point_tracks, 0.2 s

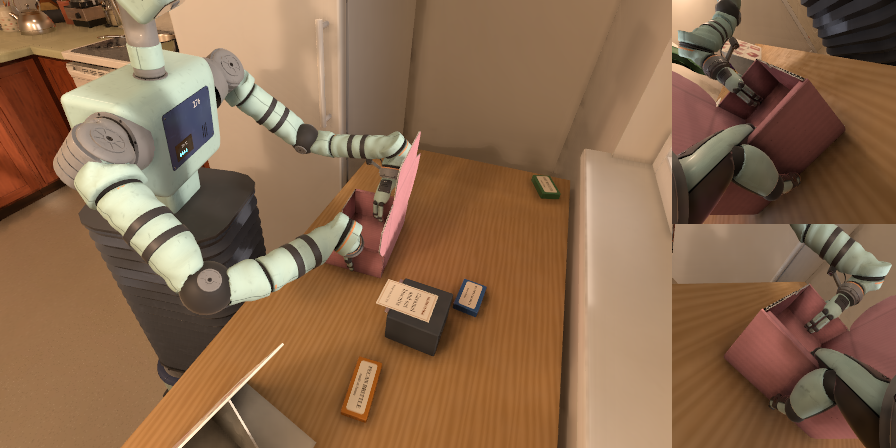R 43 105 977, 1 80 60, 43 -55 72, 3, tips 12 31 104, 17 45 104, 3 47 103. L 132 -26 1139, 4 75 66, 33 -64 70, 7, tips 13 -29 103, 18 -46 103, 4 -51 103. Base. Camera 1497, -2 -77 -63
0: (352.8, 227.0, 0.905)
1: (350.0, 266.9, 0.969)
2: (353.6, 261.3, 0.986)
3: (0.012, 0.031, 0.104)
4: (0.017, 0.045, 0.104)
5: (0.003, 0.047, 0.103)
10: (380.5, 181.3, 1.060)
11: (380.2, 211.4, 1.149)
12: (377.9, 217.0, 1.130)
13: (0.013, -0.029, 0.103)
14: (0.018, -0.046, 0.103)
15: (0.004, -0.051, 0.103)
base: (0.000, 0.000, 0.000)

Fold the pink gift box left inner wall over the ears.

0: (354.2, 227.7, 0.906)
1: (351.5, 267.2, 0.971)
2: (354.6, 262.2, 0.985)
3: (0.019, 0.066, 0.082)
4: (0.016, 0.023, 0.091)
5: (0.004, 0.039, 0.100)
10: (381.6, 181.9, 1.061)
11: (381.0, 212.6, 1.147)
12: (379.2, 216.9, 1.133)
13: (0.014, -0.040, 0.100)
14: (0.017, -0.045, 0.102)
15: (0.004, -0.050, 0.103)
